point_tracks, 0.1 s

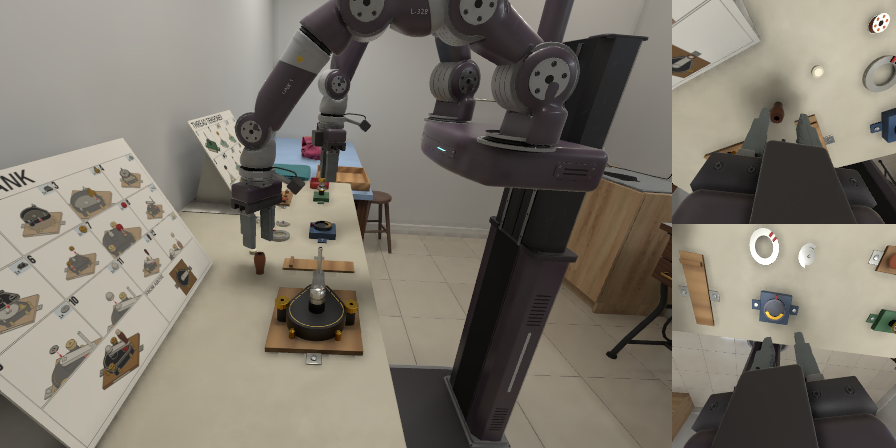R -21 -129 890, -7 92 38, -35 -38 85, 30. L -164 29 709, -7 92 39, 55 -29 79, 40. Base. Camera 387, 7 -92 -38
0: (330.1, 127.6, 0.843)
1: (330.5, 176.7, 0.868)
2: (324.2, 171.8, 0.911)
10: (256.4, 182.0, 0.662)
11: (267.5, 232.4, 0.733)
12: (246.6, 241.6, 0.685)
base: (0.000, 0.000, 0.000)

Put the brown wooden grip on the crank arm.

0: (330.1, 127.6, 0.843)
1: (330.4, 176.7, 0.868)
2: (324.1, 171.8, 0.911)
10: (257.6, 189.7, 0.658)
11: (268.4, 239.6, 0.729)
12: (247.9, 249.5, 0.681)
